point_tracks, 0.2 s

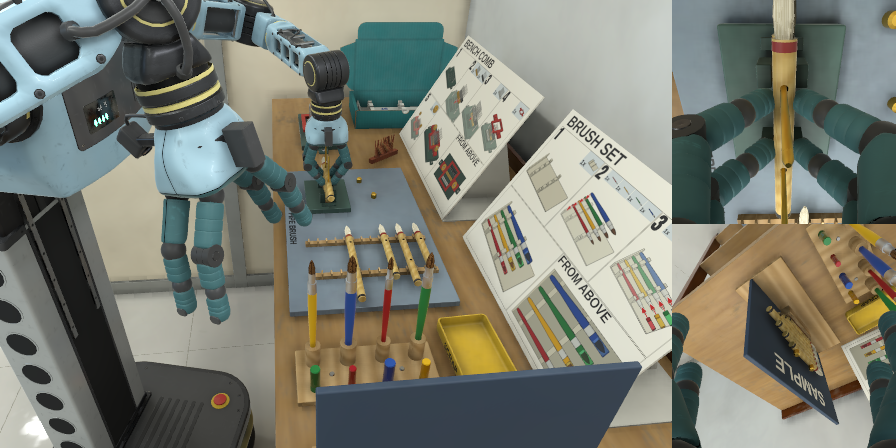R -78 26 446, 24 82 52, 46 -57 68, 112, tips 19 -66 131, 19 66 131, -19 66 131, -19 -66 131. L -18 -102 1045, 0 81 58, 99 -6 9, 8, tips 19 12 130, 19 -12 130, -19 -12 130, -19 12 130. Base. Camera 583, 2 -82 -57
0: (195.2, 128.8, 0.384)
1: (199.7, 302.0, 0.402)
2: (286.0, 211.1, 0.491)
3: (0.019, -0.066, 0.131)
4: (0.019, 0.066, 0.131)
5: (-0.019, 0.066, 0.131)
6: (-0.019, -0.066, 0.131)
10: (325.5, 120.7, 0.975)
11: (332.8, 173.9, 1.046)
12: (319.5, 174.6, 1.044)
13: (0.019, 0.012, 0.130)
14: (0.019, -0.012, 0.130)
15: (-0.019, -0.012, 0.130)
16: (-0.019, 0.012, 0.130)
base: (0.000, 0.000, 0.000)

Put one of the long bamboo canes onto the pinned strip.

0: (194.8, 128.7, 0.384)
1: (199.4, 301.9, 0.402)
2: (285.8, 211.0, 0.491)
10: (325.3, 121.3, 0.975)
11: (330.9, 174.4, 1.046)
12: (321.4, 175.0, 1.044)
13: (0.019, 0.006, 0.128)
14: (0.019, -0.002, 0.126)
15: (-0.019, -0.003, 0.126)
16: (-0.019, 0.003, 0.126)
